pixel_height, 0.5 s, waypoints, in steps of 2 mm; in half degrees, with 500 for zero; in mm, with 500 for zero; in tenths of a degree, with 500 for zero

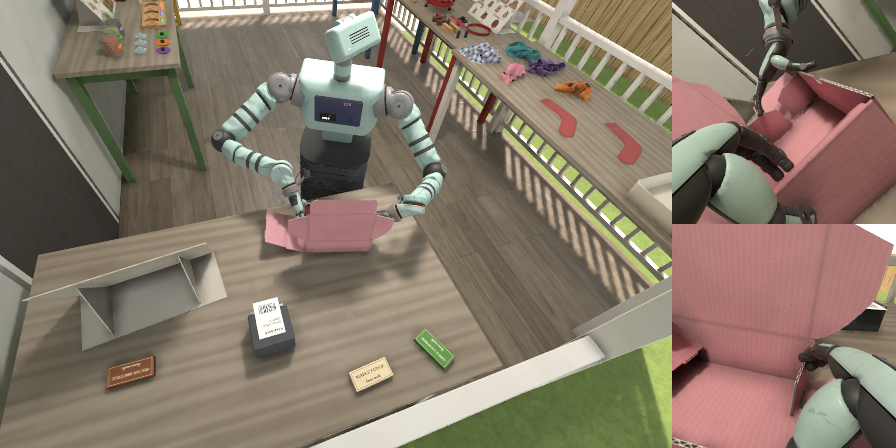R -19 977 773, 64 76 -7, -7 -4 -100, 81, tips 12 -31 89, 18 110 90, 3 111 91. L 189 976 739, -26 97 -2, 96 26 10, 35, tips 13 -17 105, 17 -64 105, 3 -65 105. Base. Camera 1839, 6 79 61, 100 -7 0

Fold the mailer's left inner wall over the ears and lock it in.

R311218430500500500500t498501500i494497501m503500500 L367231422501500486493t500492500i500501500m501500500 B500500500
